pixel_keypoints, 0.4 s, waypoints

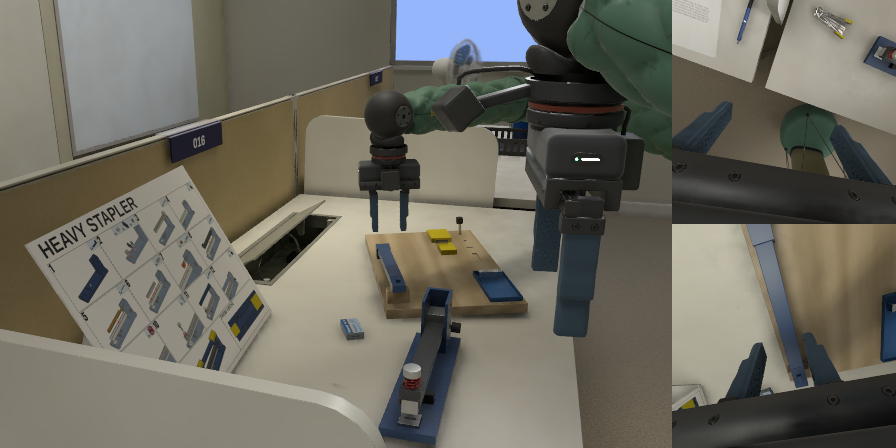R 101 0 1240, 3 95 30, 100 -3 1, 42. L 166 45 491, 1 95 30, 16 -29 94, 110. Camera 500, 0 -95 -30

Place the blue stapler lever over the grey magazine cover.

R549424550535512548565510549 L734349501706544501734642501
